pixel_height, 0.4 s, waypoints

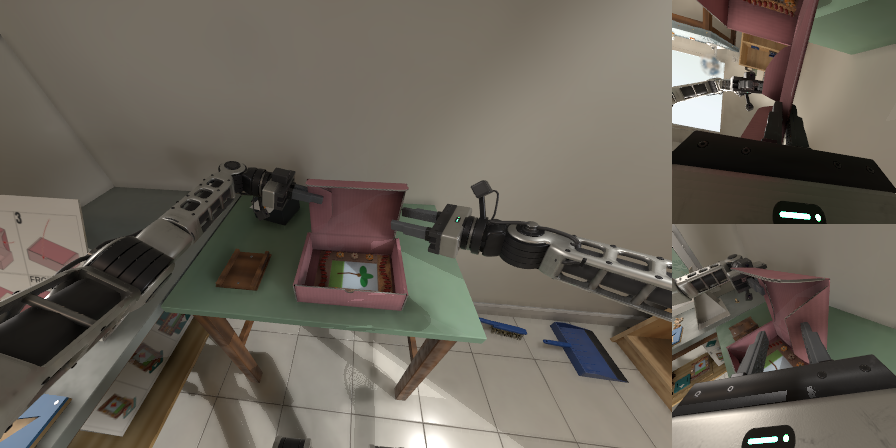R 145 313 374, -79 22 58, 59 2 80, 46. L -43 313 457, 97 21 -11, 11 1 99, 7. Base. Head 4 41. Camera 505, 0 66 75, 100 0 0

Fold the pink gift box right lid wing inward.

R426216192498477497499 L318196193500498501493 B500500500
